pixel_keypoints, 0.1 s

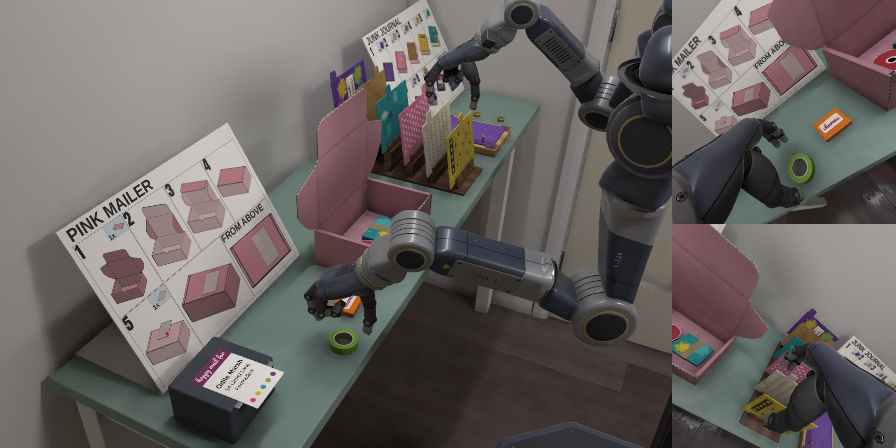R 246 -262 1419, 1 83 56, -88 -25 40, 74, tips 15 2 124, 24 91 125, 6 91 126, -10 41 66, -21 39 59. L 13 158 1122, -1 83 56, 88 27 -39, 70, tips 15 -4 124, 24 -89 125, 6 -89 125, -10 -40 66, -22 -39 59. Base. Camera 815, -1 -83 -56

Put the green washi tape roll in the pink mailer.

R620231500637320499593308501t500500500i500500500m500501500r500500500l500500500 L508570512532667510482639512t500500500i500500500m500500500r500499500l500500500 B500500500
